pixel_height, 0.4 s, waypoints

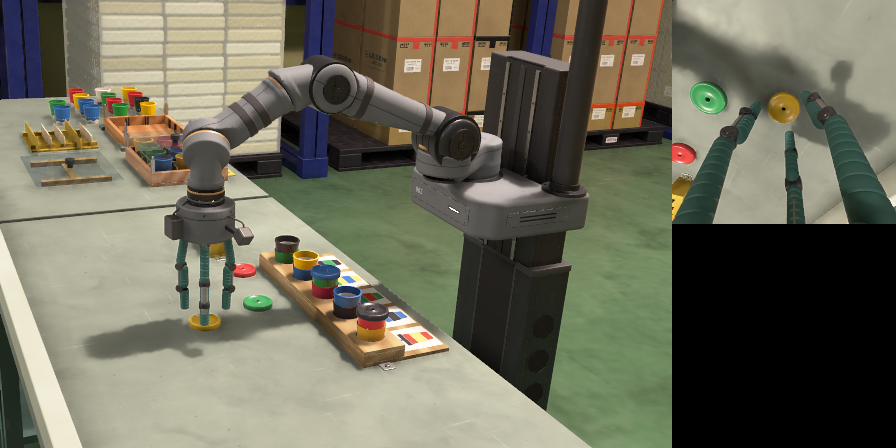R -193 672 1386, 0 100 0, 11 0 -99, 69. Base. Camera 706, 2 34 94, 100 -6 0

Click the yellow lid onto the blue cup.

R204316015500500500500 B500500500
